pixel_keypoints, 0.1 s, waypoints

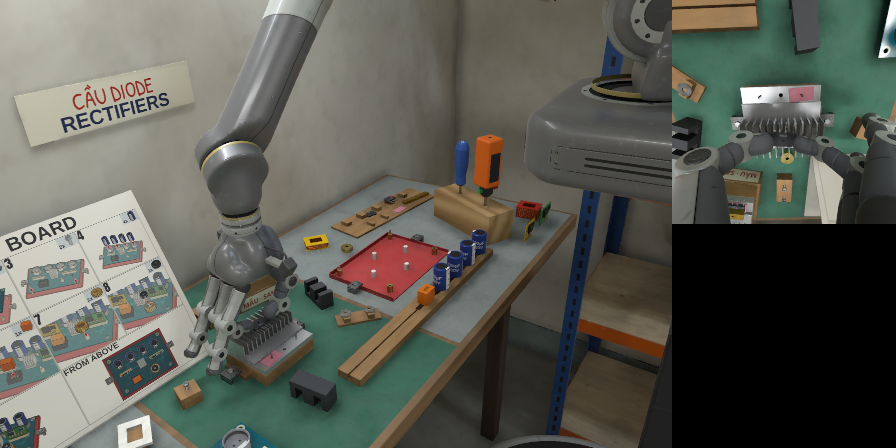R -126 161 843, 7 89 44, -69 36 -62, 22, tips 0 -25 158, 30 107 170, 0 21 160, -30 106 171. Base. Camera 570, -7 -89 -44

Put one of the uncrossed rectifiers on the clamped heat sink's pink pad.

R412547496428637491416649502t500503498i500495503m500497499r500505496 B500500500
